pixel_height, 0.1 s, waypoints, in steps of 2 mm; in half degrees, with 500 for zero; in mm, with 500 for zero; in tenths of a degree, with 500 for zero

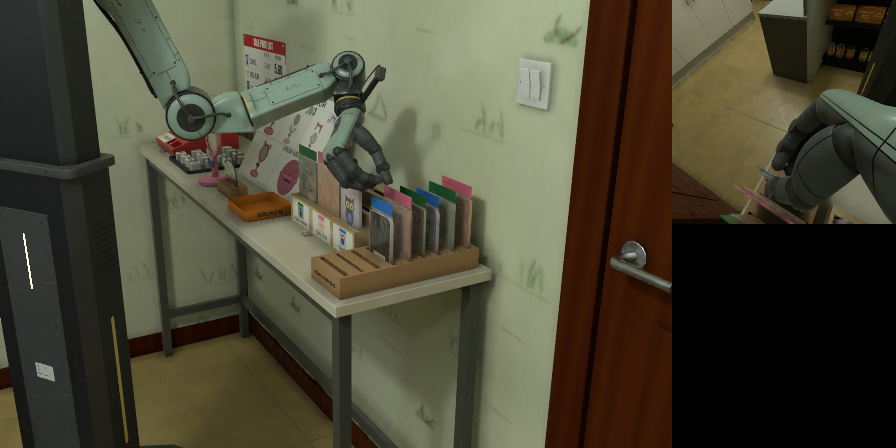R 74 429 1445, 57 76 -32, -73 28 -63, 6, tips 18 26 149, 27 50 139, 6 52 137, -13 49 80. Base. Camera 1472, 0 34 94, 100 1 0

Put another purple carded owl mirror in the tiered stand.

R375206498501499500501t500500500i500500501m500501500r500500500 B500500500
